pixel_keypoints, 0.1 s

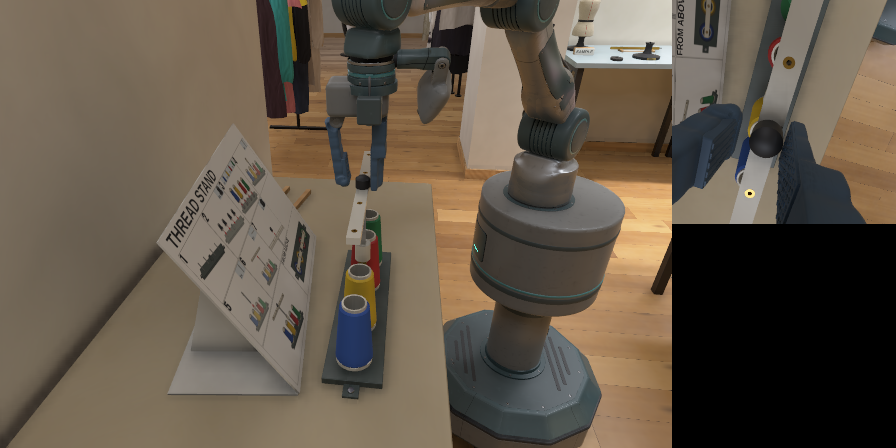R 52 -67 702, 3 85 52, 99 4 -13, 31. Base. Camera 558, -2 -86 -51

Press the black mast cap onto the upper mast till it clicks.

R534314500515431500551434499
